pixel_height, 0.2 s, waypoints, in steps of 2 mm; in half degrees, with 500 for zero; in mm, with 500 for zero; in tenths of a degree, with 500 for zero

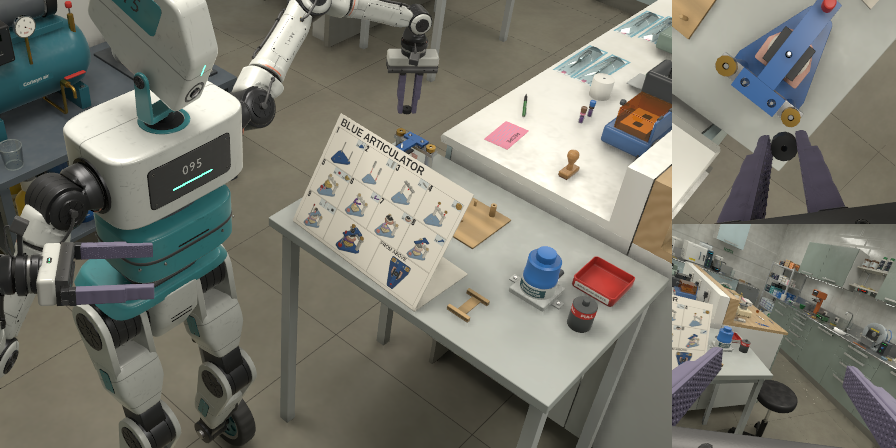R -266 972 1024, 98 7 18, 19 -23 -95, 128. L 252 1206 1940, 1 100 1, -100 1 -7, 26. Base. Camera 2218, 3 64 77, 100 -5 0

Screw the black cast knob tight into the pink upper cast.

R145269623 L400109506499463500475 B500500500
